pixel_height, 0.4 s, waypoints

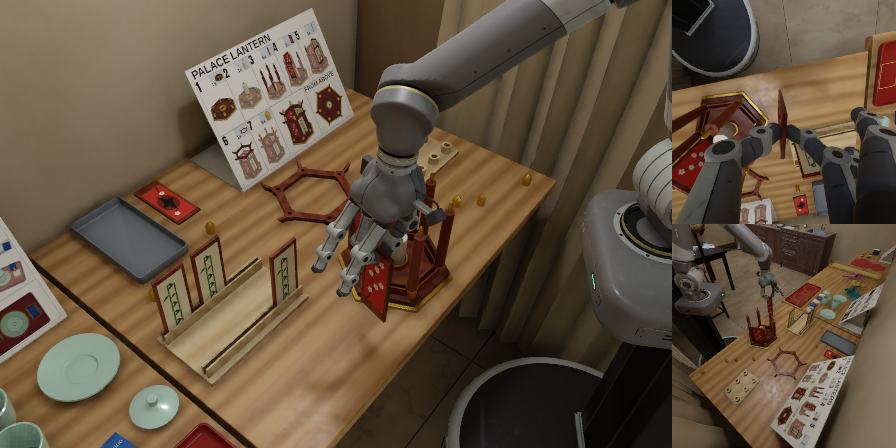R 83 736 701, -7 100 -5, -79 -9 -60, 1, tips 0 -15 175, 30 96 176, 0 10 178, -30 100 175. Base. Camera 969, 1 69 72, 100 -2 0

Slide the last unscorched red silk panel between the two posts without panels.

R416245234500565500499t500506498i500500500m500489495r500500500 B500500500
